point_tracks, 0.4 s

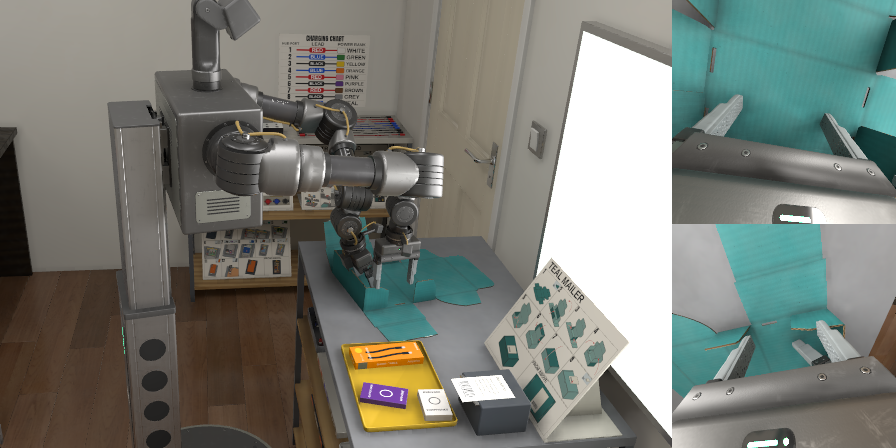R 151 149 1909, -6 90 42, -92 11 -37, 87. L 86 160 2028, 29 80 53, 38 41 -83, 109. Base. Camera 1821, 5 -90 -43
0: (397.2, 238.9, 1.858)
1: (410.7, 277.3, 1.929)
2: (374.1, 282.8, 1.889)
10: (354.1, 246.9, 1.964)
11: (375.8, 292.1, 1.974)
12: (356.6, 269.8, 2.081)
base: (0.000, 0.000, 0.000)

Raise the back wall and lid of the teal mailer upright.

0: (408.2, 227.5, 1.856)
1: (422.0, 266.1, 1.926)
2: (385.6, 271.8, 1.888)
10: (348.2, 254.7, 1.965)
11: (374.4, 297.0, 1.979)
12: (355.5, 273.4, 2.086)
